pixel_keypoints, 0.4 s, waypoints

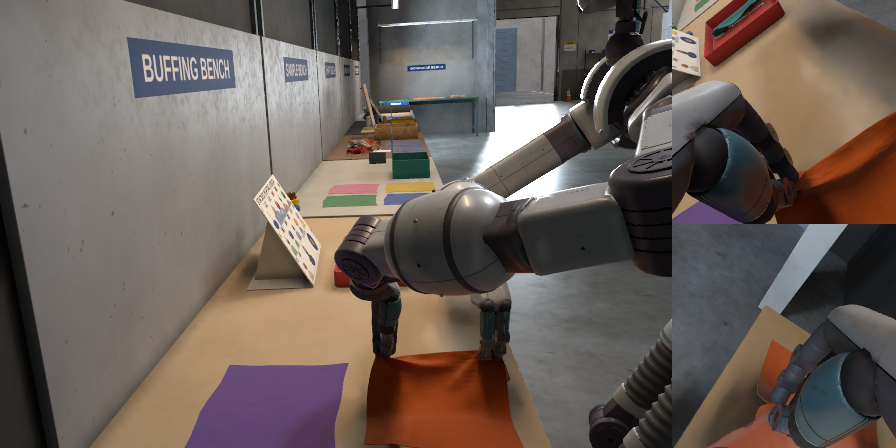R 280 222 1078, 5 97 24, -9 24 -97, 0, tips 23 51 152, 30 70 154, 6 72 154. L 92 227 1100, 5 97 24, -10 24 -96, 0, tips 21 -54 151, 29 -67 154, 6 -66 153. Base. Camera 586, -5 -97 -24

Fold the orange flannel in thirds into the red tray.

R654562485t500511496i500492497m500495498 L546565486548662486548656486t502490496i500508497m501502498 B500500500
